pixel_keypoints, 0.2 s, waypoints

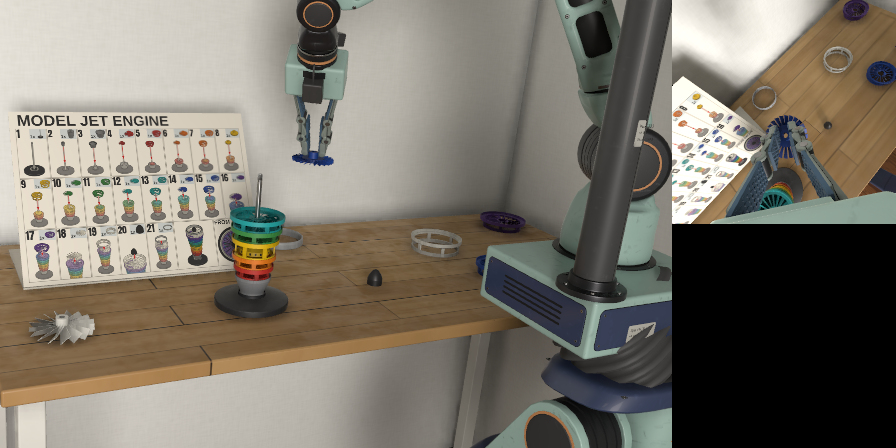R -38 -141 1402, -4 67 74, 99 12 -5, 16. Base. Camera 1300, 10 -95 -30

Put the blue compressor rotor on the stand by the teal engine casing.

R461280458454366460466368461 B500500500
